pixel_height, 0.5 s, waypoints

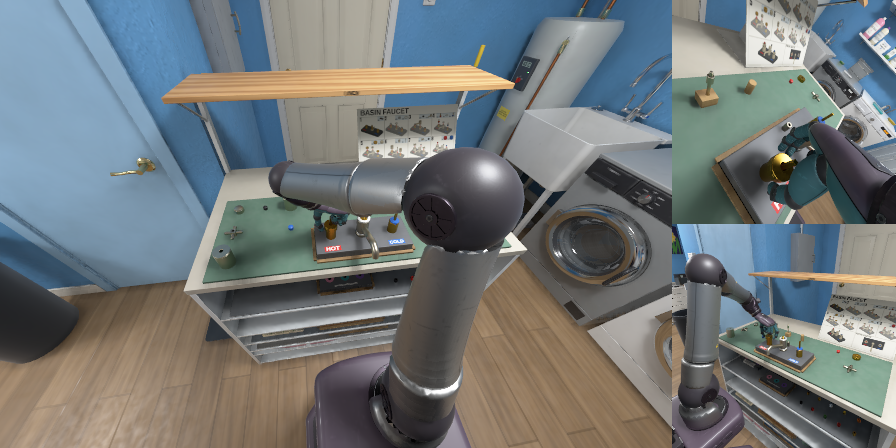R -16 485 470, -1 100 -1, 86 1 52, 47, tips 15 16 124, 24 77 126, 6 78 126, -10 40 65, -21 39 59. Base. Head -7 46. Camera 580, 0 72 70, 100 0 0

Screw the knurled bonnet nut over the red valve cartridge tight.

R329224095501383500499t500500500i500499500m500500500r500500500l500500500 B500500500
